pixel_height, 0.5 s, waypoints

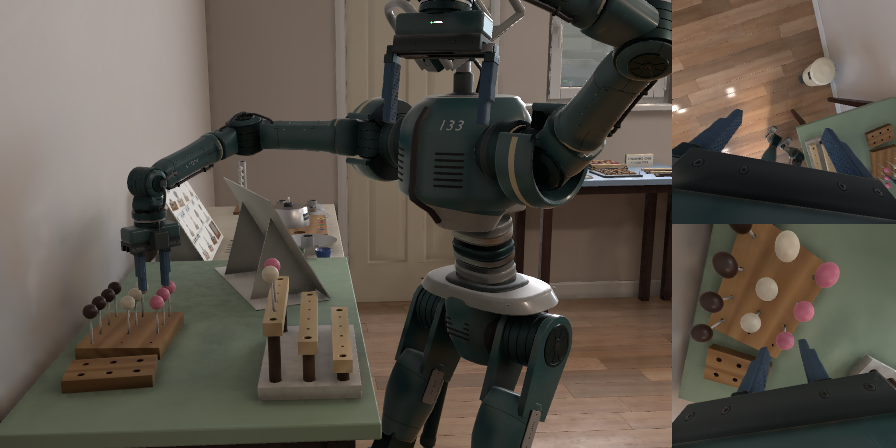R -383 429 1471, 0 100 0, 74 0 67, 41. L 121 59 918, -11 98 -18, -88 -1 47, 110. Base. Camera 567, 0 21 98, 100 2 0

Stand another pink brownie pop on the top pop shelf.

R155301095500501500500 L434113508 B500500500
